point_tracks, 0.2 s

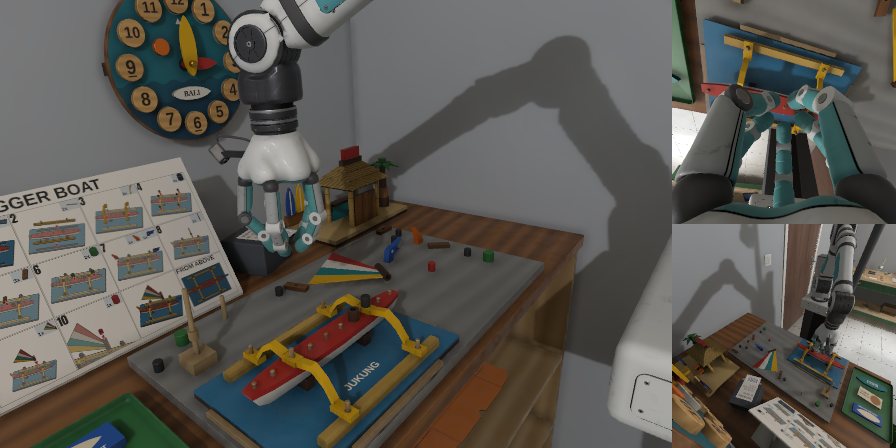R -66 22 619, 7 93 35, 98 -12 13, 24, tips 0 -20 147, 19 -6 147, 12 16 147, -12 16 147, -19 -6 147. Base. Camera 432, -6 -94 -35
0: (277.0, 152.7, 0.577)
1: (271.0, 240.8, 0.616)
2: (302.6, 236.8, 0.622)
3: (0.000, -0.020, 0.147)
4: (0.019, -0.006, 0.147)
5: (0.012, 0.016, 0.147)
6: (-0.012, 0.016, 0.147)
7: (-0.019, -0.006, 0.147)
base: (0.000, 0.000, 0.000)

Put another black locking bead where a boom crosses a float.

0: (236.9, 156.5, 0.572)
1: (232.4, 245.3, 0.610)
2: (265.1, 241.0, 0.617)
3: (0.000, -0.020, 0.146)
7: (-0.020, -0.006, 0.147)
